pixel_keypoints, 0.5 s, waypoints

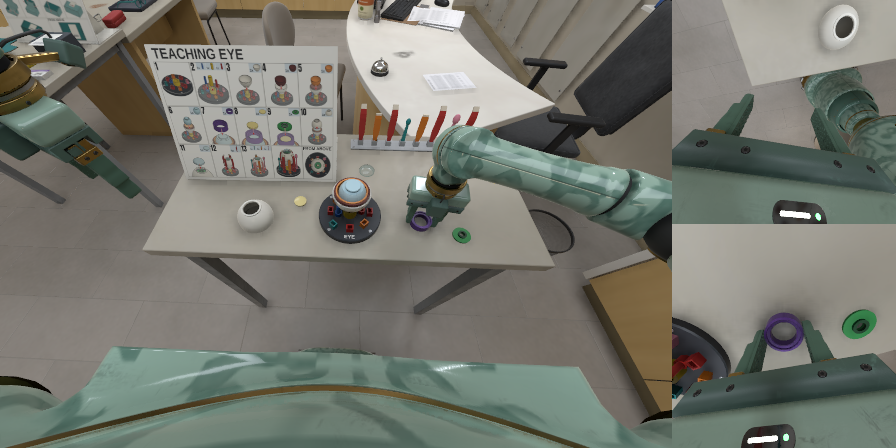R 209 -11 546, 1 52 86, 98 18 -11, 49. L -348 -70 343, 0 52 85, 89 38 -23, 80. Base. Camera 478, 0 -52 -86

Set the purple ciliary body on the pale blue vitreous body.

R614395334575457368605464367 L178316499 B500500500
